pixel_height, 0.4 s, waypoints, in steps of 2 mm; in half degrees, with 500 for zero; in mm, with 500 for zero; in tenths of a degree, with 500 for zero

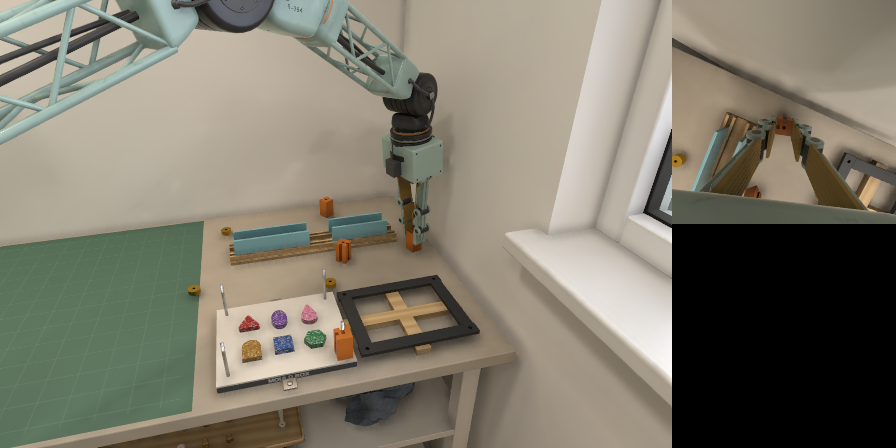R 175 553 952, 9 99 5, 48 0 -87, 27. Base. Camera 1404, -1 48 87, 100 3 0

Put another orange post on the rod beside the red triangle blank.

R411223437500504500473 B500500500
